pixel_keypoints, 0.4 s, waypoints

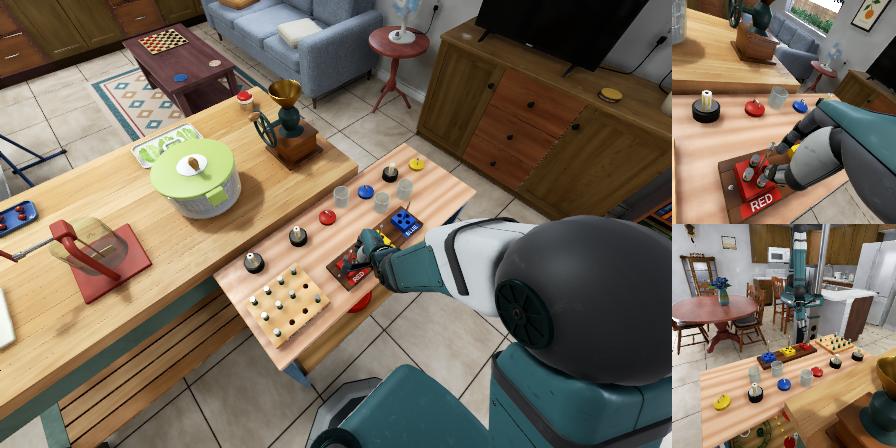R 54 82 757, -31 45 84, 14 -85 51, 9, tips 15 29 125, 16 64 126, 7 43 72. Base. Head 50 57. Camera 805, 0 -54 -84

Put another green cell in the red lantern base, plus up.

R528510444514554448513534455t500498500i500502500m500500502 B500500500
